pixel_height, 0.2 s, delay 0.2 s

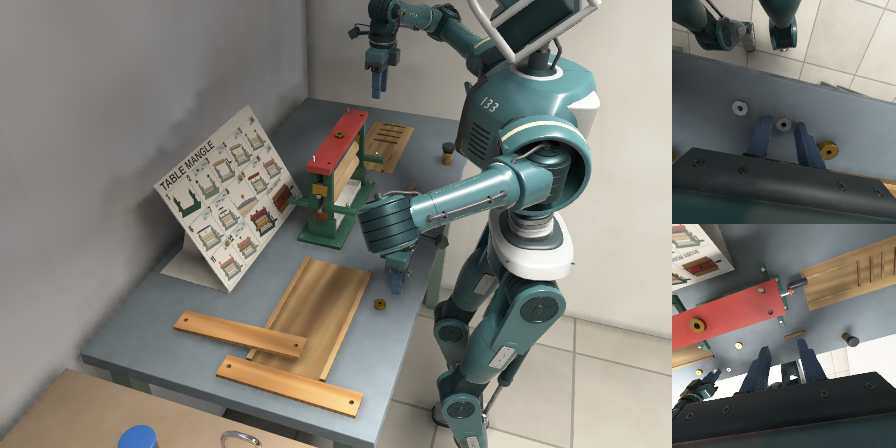R 113 645 1421, -1 100 0, 40 0 92, 37. L 145 932 997, -1 100 1, -33 0 -94, 32. Base. Camera 952, 0 61 80, 100 0 0

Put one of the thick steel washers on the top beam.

R379089306 L397285012500500500501
